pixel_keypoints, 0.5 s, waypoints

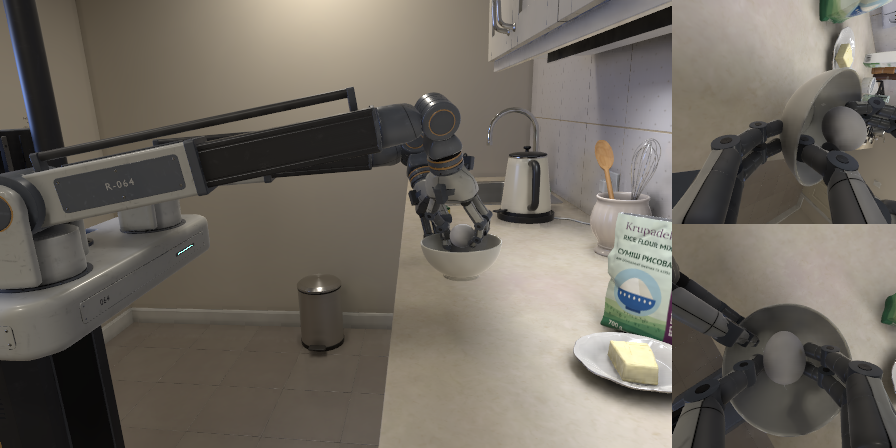R 238 20 871, 31 80 52, 76 12 -63, 38, tips 0 -28 146, 12 28 147, -12 26 147. L 223 42 940, 18 87 -45, 12 -47 -87, 0, tips 0 8 145, 12 -8 146, -12 -7 146. Camera 399, -6 -97 -24

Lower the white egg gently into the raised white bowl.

R612466516613539509634544520t500509498i500493498m500495499 L591454501608525500605531500t500477487i500519490m500516493
